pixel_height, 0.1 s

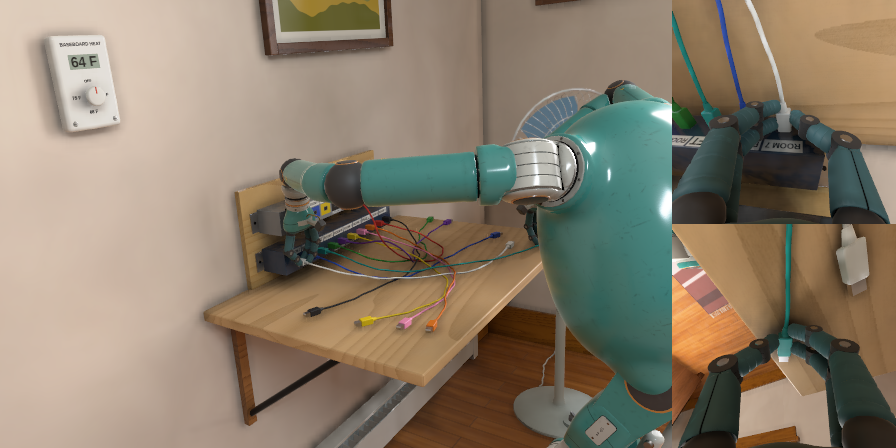R 534 535 1531, 9 99 8, -50 -3 87, 8, tips 0 -13 145, 12 12 146, -12 14 147. L -127 482 1391, -3 98 19, -69 11 -71, 8, tips 0 13 145, 12 -11 146, -12 -13 147. Base. Camera 553, -2 27 96, 100 9 0

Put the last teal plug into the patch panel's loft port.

R542232039500497500492t500516492i500489495m500485494 L302258072500500500492t500495497i500501498m500504497 B500500500
